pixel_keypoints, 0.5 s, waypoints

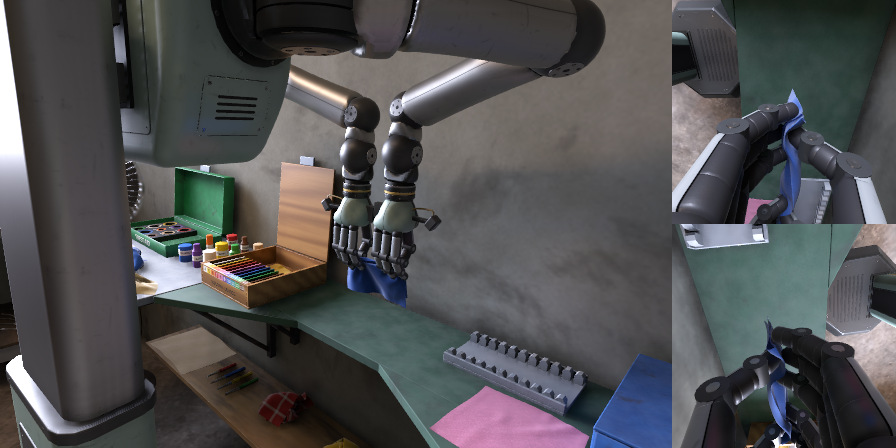R 119 93 865, -2 97 25, -71 16 -69, 0, tips 0 -12 144, 23 -2 145, 0 4 147, -23 -3 145. L 41 83 944, -3 97 24, 72 -15 68, 0, tips 0 11 144, 23 3 145, 0 -6 147, -23 2 145. Base. Camera 454, 2 -97 -24

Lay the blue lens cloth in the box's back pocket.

R559480504559564504552568504t500505498i500500500m500492497r500500500 L517474504518552504512555504t500494498i500499500m500506497r500500500 B510624499
